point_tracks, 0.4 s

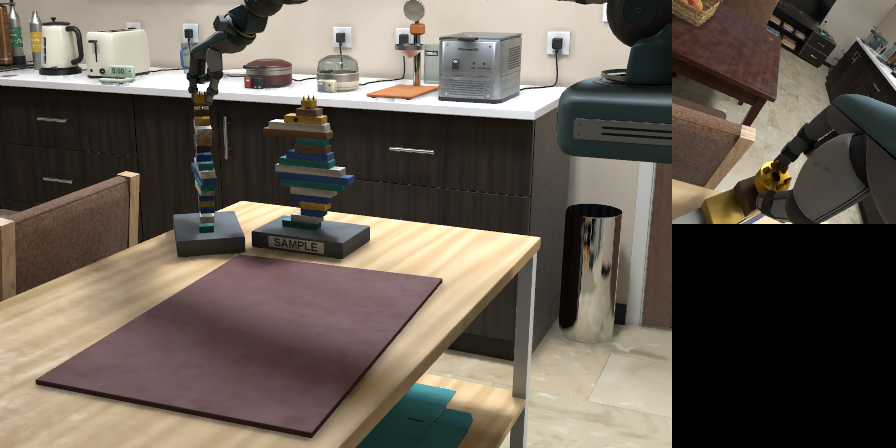R -260 -248 1728, -18 96 20, -71 -27 65, 12, tips 14 28 124, 16 65 125, 6 44 65. Base. Camera 526, -1 -96 -27
0: (210.4, 32.8, 1.704)
1: (205.8, 96.5, 1.718)
2: (195.7, 93.5, 1.739)
3: (0.014, 0.028, 0.124)
4: (0.016, 0.065, 0.125)
5: (0.006, 0.044, 0.065)
base: (0.000, 0.000, 0.000)

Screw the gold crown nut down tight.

0: (242.0, 48.2, 1.721)
1: (202.9, 96.9, 1.721)
2: (201.2, 94.6, 1.738)
3: (0.017, 0.043, 0.120)
4: (0.018, 0.049, 0.120)
5: (0.006, 0.045, 0.063)
